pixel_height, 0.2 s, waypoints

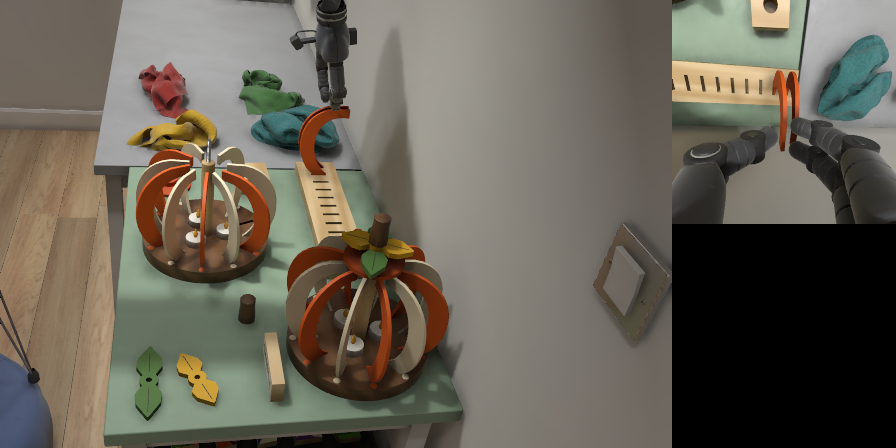R 77 613 1363, 15 98 16, -21 -12 97, 13, tips 0 -18 176, 15 17 178, -15 17 178. Base. Camera 830, 8 57 82, 99 -13 0

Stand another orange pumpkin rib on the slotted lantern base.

R336101210500500501500t500500500i500500500m500500500
